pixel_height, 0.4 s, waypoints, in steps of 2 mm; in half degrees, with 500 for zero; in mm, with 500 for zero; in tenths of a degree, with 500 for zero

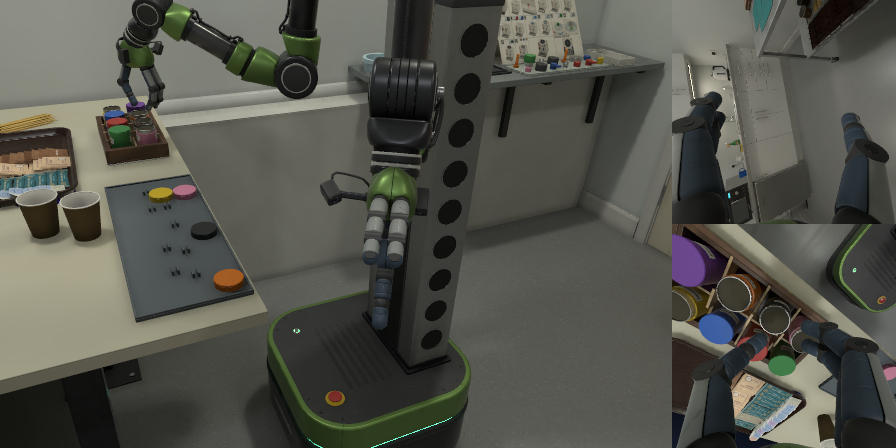R -462 435 1345, 0 100 0, 91 0 -41, 37, tips 0 -28 146, 12 27 147, -12 26 146. L 58 354 487, -14 45 -88, 7 89 45, 126, tips 0 75 145, 12 -74 147, -12 -74 147. Base. Camera 1306, 1 50 87, 100 -3 0

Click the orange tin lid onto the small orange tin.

R155119439499495499501t500499500i500500500m500500500 L381286476 B500500500
